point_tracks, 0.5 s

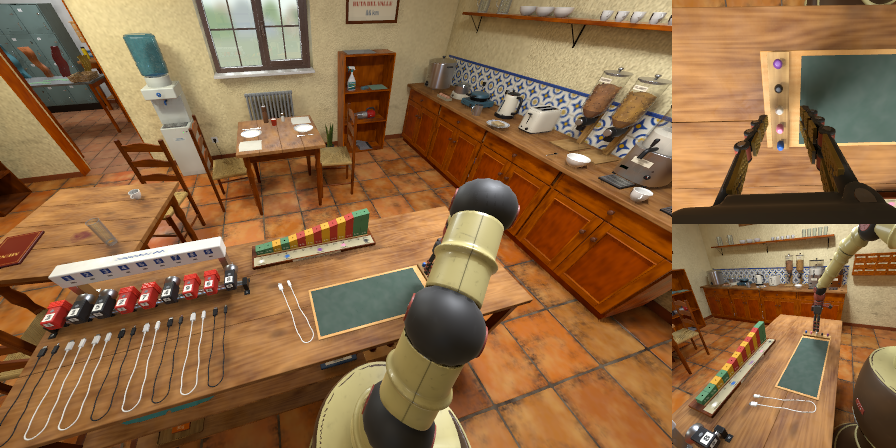R 423 202 1028, -1 73 69, -96 19 -21, 52. Base. Camera 947, 0 -73 -68
0: (443.5, 252.3, 0.945)
1: (441.9, 268.5, 1.035)
2: (427.0, 272.4, 1.020)
base: (0.000, 0.000, 0.000)

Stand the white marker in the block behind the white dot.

0: (445.7, 253.2, 0.947)
1: (444.5, 269.4, 1.036)
2: (429.5, 273.2, 1.023)
